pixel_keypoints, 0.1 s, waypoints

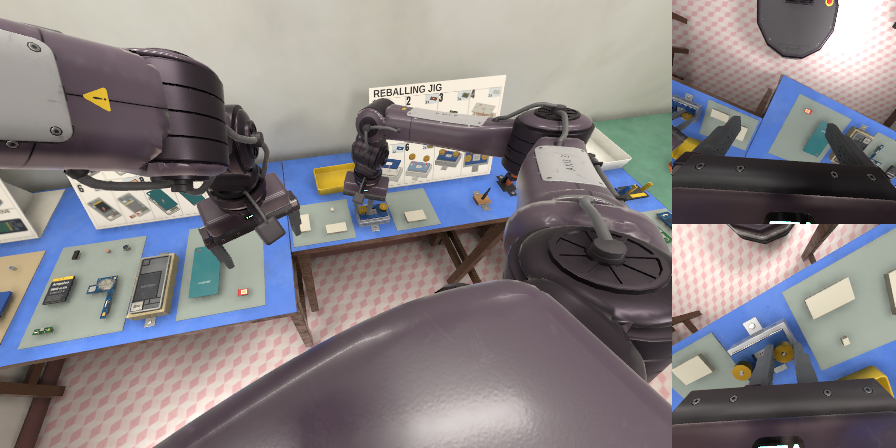R 78 -44 772, 0 57 82, -98 -18 12, 23. L -122 32 444, 0 57 82, -85 43 -30, 110. Camera 663, 0 -57 -82

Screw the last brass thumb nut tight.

R530433499535477502516476496 L406458499389554499461502499
